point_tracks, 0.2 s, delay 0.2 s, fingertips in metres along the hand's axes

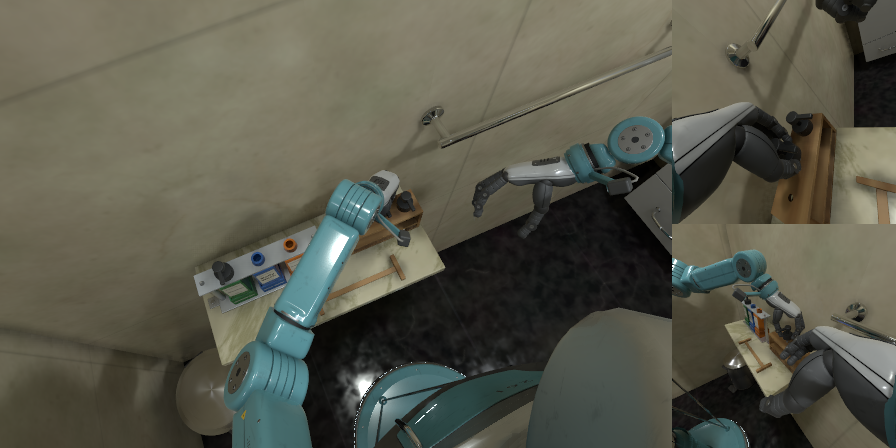R 293 -7 709, -28 81 51, -84 -46 27, 66, tips 15 6 124, 21 87 125, 4 88 125. L 95 -32 817, 7 40 91, -39 86 -34, 27, tips 15 -26 124, 21 -67 125, 4 -69 125. Base. Camera 859, -7 -40 -92
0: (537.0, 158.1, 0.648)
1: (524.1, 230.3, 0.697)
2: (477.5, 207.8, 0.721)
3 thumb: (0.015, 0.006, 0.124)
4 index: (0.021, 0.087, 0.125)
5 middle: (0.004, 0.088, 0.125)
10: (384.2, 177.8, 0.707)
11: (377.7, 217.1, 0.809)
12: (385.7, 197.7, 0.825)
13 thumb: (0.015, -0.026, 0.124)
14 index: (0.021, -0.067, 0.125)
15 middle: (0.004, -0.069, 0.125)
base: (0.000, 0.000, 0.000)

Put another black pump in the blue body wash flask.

0: (537.0, 158.1, 0.648)
1: (524.2, 230.3, 0.697)
2: (477.5, 207.7, 0.721)
10: (382.6, 151.4, 0.626)
11: (377.2, 195.2, 0.730)
12: (383.2, 181.1, 0.741)
13 thumb: (0.016, -0.037, 0.122)
14 index: (0.021, -0.059, 0.123)
15 middle: (0.004, -0.065, 0.124)
